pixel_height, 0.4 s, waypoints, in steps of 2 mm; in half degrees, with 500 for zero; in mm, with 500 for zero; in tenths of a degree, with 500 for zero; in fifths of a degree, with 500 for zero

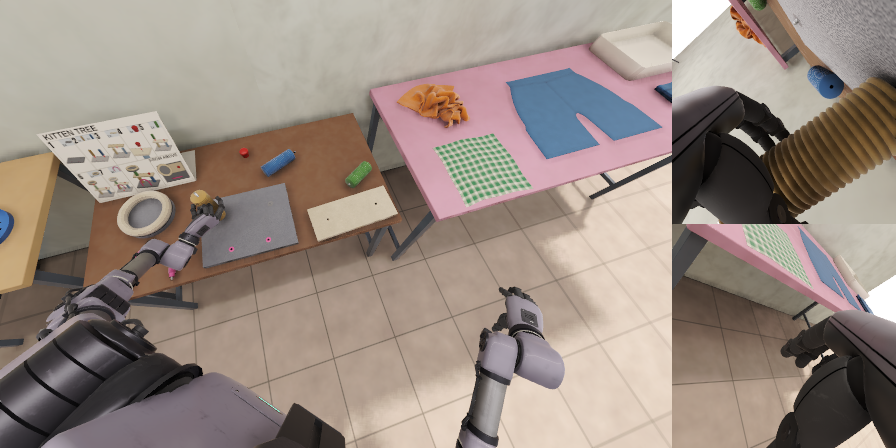R 490 711 31, 24 97 5, 43 -15 89, 96, tips 15 -12 123, 26 105 124, 5 106 125, -16 106 122, -40 102 103. L -500 762 414, -30 0 96, -96 0 -30, 79, tips 15 1 124, 25 -94 126, 5 -94 125, -11 -40 66, -27 -38 59. Base. Head 28 67. Camera 1571, 0 92 40, 100 0 0

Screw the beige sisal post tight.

R500309430t500500500i500500500m500500500r500500500l500500500 L205208409500500500501t500500500i500500500m500500500r500500500l500500499 B500500500
